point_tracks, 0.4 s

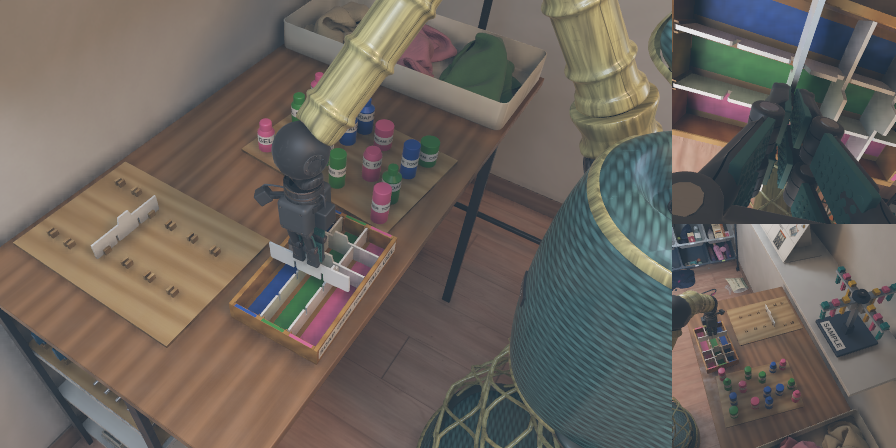R -48 50 1038, 1 69 72, 51 -63 59, 3. Camera 1726, 3 -67 -74
0: (304.1, 202.8, 0.951)
1: (304.1, 255.8, 1.031)
2: (311.2, 247.2, 1.044)

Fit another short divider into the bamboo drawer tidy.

0: (303.9, 203.6, 0.954)
1: (304.9, 256.3, 1.034)
2: (310.9, 248.9, 1.046)
